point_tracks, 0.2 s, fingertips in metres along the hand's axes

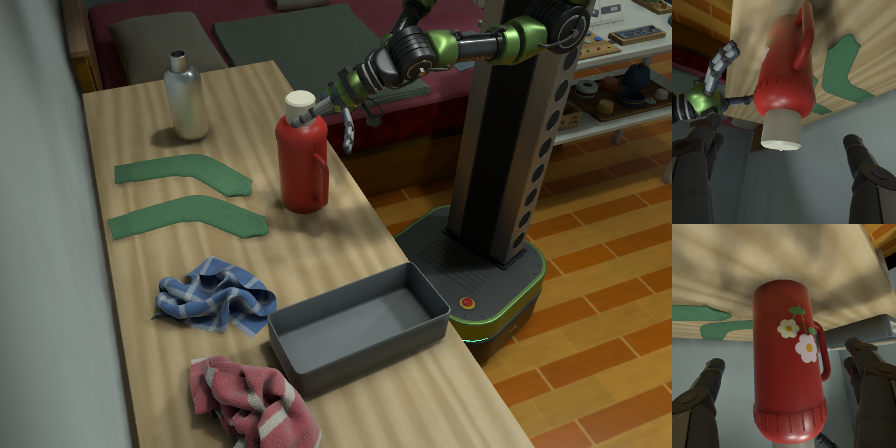R -37 -209 1467, -39 89 -24, 89 30 -33, 126, tips 0 -75 146, 12 74 147, -12 74 147. L -26 -241 1260, -52 17 84, -70 48 -53, 126, tips 0 75 145, 12 -74 147, -12 -74 147. Base. Camera 959, 0 -74 -67
0: (338.9, 95.7, 1.496)
1: (293.6, 129.5, 1.491)
2: (346.8, 144.9, 1.443)
3 thumb: (0.000, -0.075, 0.146)
4 index: (0.012, 0.074, 0.147)
5 middle: (-0.012, 0.074, 0.147)
10: (354.0, 86.8, 1.159)
11: (297.2, 121.4, 1.221)
12: (346.7, 94.8, 1.299)
13 thumb: (0.000, 0.075, 0.145)
14 index: (0.012, -0.074, 0.147)
15 middle: (-0.012, -0.074, 0.147)
base: (0.000, 0.000, 0.000)

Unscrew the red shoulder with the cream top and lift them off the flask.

0: (338.2, 95.9, 1.495)
1: (292.8, 129.7, 1.490)
2: (346.0, 145.1, 1.442)
10: (354.0, 97.2, 1.175)
11: (297.9, 130.9, 1.236)
12: (346.7, 104.2, 1.315)
